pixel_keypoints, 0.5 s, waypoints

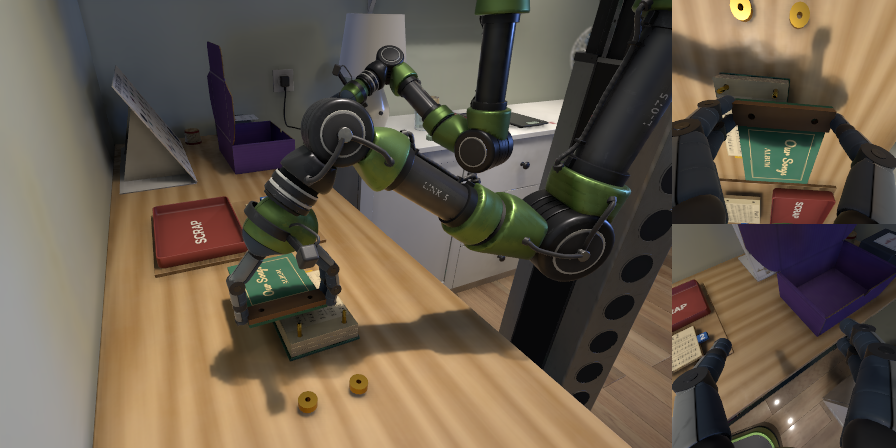R -50 -283 1061, -82 47 34, 10 -48 87, 120, tips 0 -69 146, 12 68 147, -12 68 147. L -67 105 528, -1 88 47, -91 18 -36, 102, tips 0 59 146, 12 -60 147, -12 -60 147. Base. Camera 423, 2 -88 -47

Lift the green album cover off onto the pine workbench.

R517304500477352496484332503t500500500i500500500m500500500 L355532498327663503410630494t500471500i500525501m500524501
